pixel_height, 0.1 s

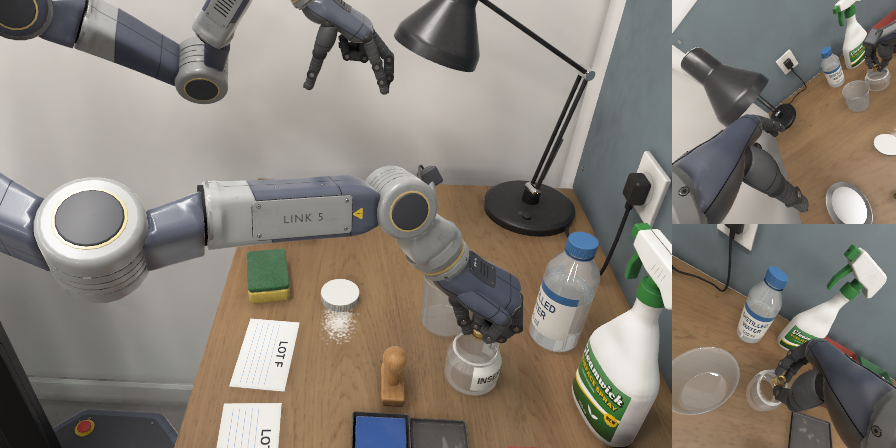R 185 559 523, 2 100 9, 98 0 -21, 11, tips 15 34 124, 24 62 125, 6 60 125, -10 42 56, -22 42 51. L 17 370 861, 0 100 0, -100 0 6, 96, tips 15 12 123, 24 -105 124, 6 -106 125, -10 -40 67, -21 -39 59. Camera 654, 0 60 80, 100 0 0

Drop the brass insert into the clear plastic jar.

R478328094500500500501t500498500i500501500m500501500r500500500l501500500 L346083284500500500500t500500500i500500500m500500500r500500500l500500500
